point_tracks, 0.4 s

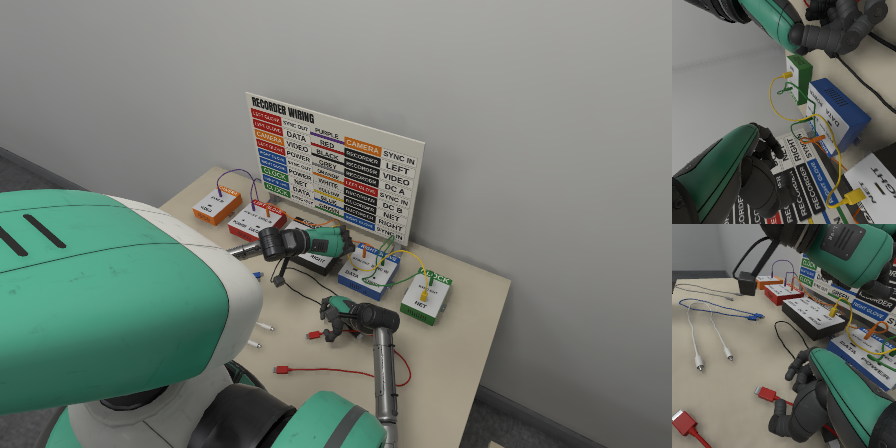R -33 262 987, -47 70 54, -22 -68 70, 17, tips 17 24 106, 17 69 108, 6 44 74, -10 40 66, -22 40 59. L 10 38 1044, 32 -25 91, -93 -26 26, 9, tips 18 -30 106, 18 -65 108, 6 -43 74, -10 -40 66, -21 -39 60. Base. Camera 917, -1 -71 -70
0: (344.9, 297.8, 0.922)
1: (323.7, 332.2, 0.974)
2: (320.8, 319.6, 0.999)
3: (0.017, 0.024, 0.106)
4: (0.017, 0.069, 0.108)
5: (0.006, 0.044, 0.074)
6: (-0.010, 0.040, 0.066)
7: (-0.022, 0.040, 0.059)
10: (323.1, 251.5, 0.935)
11: (333.7, 235.8, 1.048)
12: (343.8, 238.7, 1.040)
13: (0.018, -0.030, 0.106)
14: (0.018, -0.065, 0.108)
15: (0.006, -0.043, 0.074)
16: (-0.010, -0.040, 0.066)
17: (-0.021, -0.039, 0.060)
base: (0.000, 0.000, 0.000)

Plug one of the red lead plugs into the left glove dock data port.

0: (344.9, 298.7, 0.924)
1: (323.7, 332.7, 0.977)
2: (321.0, 320.1, 1.002)
6: (-0.010, 0.041, 0.066)
7: (-0.021, 0.040, 0.059)
10: (323.1, 251.6, 0.935)
11: (333.7, 235.9, 1.048)
12: (343.9, 238.8, 1.040)
14: (0.018, -0.064, 0.107)
15: (0.006, -0.043, 0.075)
16: (-0.010, -0.040, 0.065)
17: (-0.021, -0.039, 0.059)
